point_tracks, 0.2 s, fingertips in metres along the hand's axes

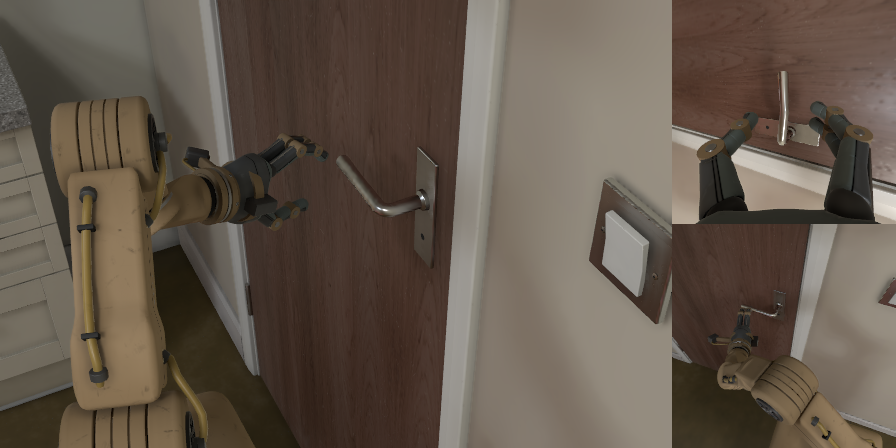R -35 -52 1099, 68 -16 72, 24 -87 -42, 53, tips 0 -34 122, 10 33 123, -10 33 123. Camera 1730, -3 -77 -63
0: (225.2, 192.0, 1.013)
1: (297.4, 205.9, 1.114)
2: (311.9, 149.4, 1.083)
3 thumb: (0.000, -0.034, 0.122)
4 index: (0.010, 0.033, 0.123)
5 middle: (-0.010, 0.033, 0.123)

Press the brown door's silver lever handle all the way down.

0: (226.2, 192.3, 1.012)
1: (298.3, 206.2, 1.114)
2: (312.9, 149.6, 1.083)
